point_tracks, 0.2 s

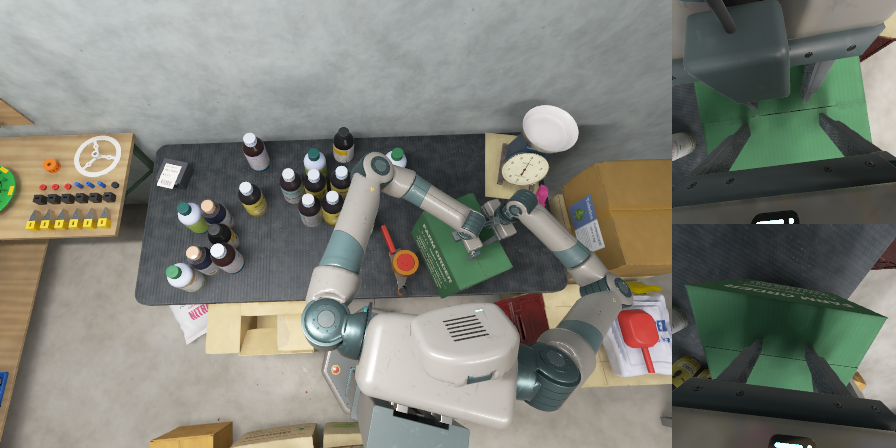R 510 41 1320, -21 40 89, 35 88 -31, 80. L 463 60 1314, 24 24 94, 35 88 -31, 128. Base. Camera 2279, -2 -32 -95
0: (493.2, 221.1, 1.213)
1: (467.2, 222.2, 1.335)
2: (480.0, 246.4, 1.305)
10: (464.7, 232.5, 1.201)
11: (470.7, 257.8, 1.291)
12: (452.2, 221.6, 1.337)
base: (0.000, 0.000, 0.000)

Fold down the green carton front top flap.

0: (493.2, 221.5, 1.215)
1: (467.2, 222.5, 1.338)
2: (480.0, 246.7, 1.307)
10: (464.2, 232.7, 1.207)
11: (470.6, 258.1, 1.296)
12: (452.2, 222.0, 1.343)
